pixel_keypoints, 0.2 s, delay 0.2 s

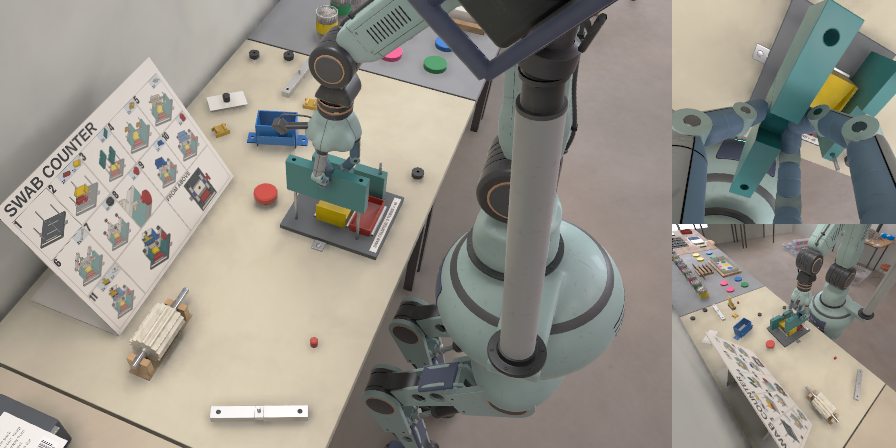R -10 -90 1183, -5 66 75, 45 -66 61, 11, tips 0 -22 146, 7 8 142, -3 8 143. Base. Camera 1013, 2 -64 -77

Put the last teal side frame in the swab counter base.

R497352504489438501498418506t500530482i477483479m527478472
